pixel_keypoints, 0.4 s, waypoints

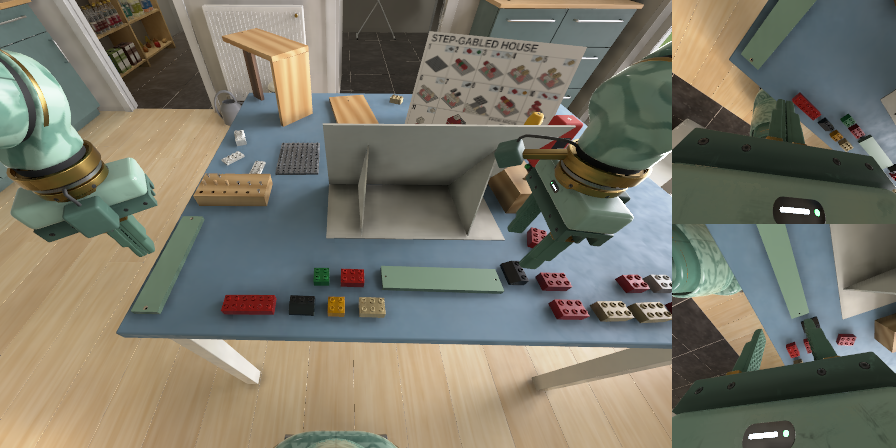R 279 27 373, 0 64 77, 17 -76 63, 55. L -281 31 366, 1 64 77, 86 -40 32, 0. Base. Head 0 50. Camera 482, 0 -64 -77

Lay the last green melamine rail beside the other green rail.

R662505834639599762625534762 L241436502316525504297536499 B500500500
